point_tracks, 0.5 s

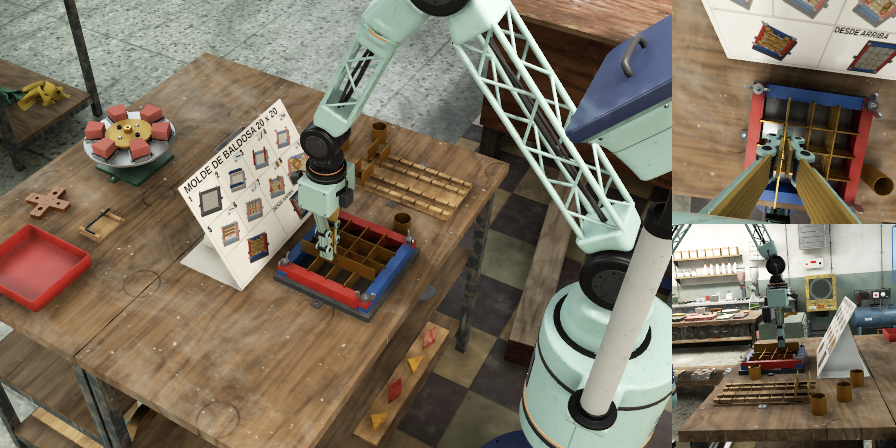R -19 61 1864, 1 73 68, 52 -59 62, 2. Base. Camera 1403, 0 -73 -68
0: (326.3, 211.5, 1.782)
1: (324.7, 251.3, 1.857)
2: (329.5, 245.8, 1.871)
base: (0.000, 0.000, 0.000)

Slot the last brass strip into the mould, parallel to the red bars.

0: (326.4, 219.6, 1.799)
1: (325.0, 258.5, 1.875)
2: (329.4, 253.5, 1.887)
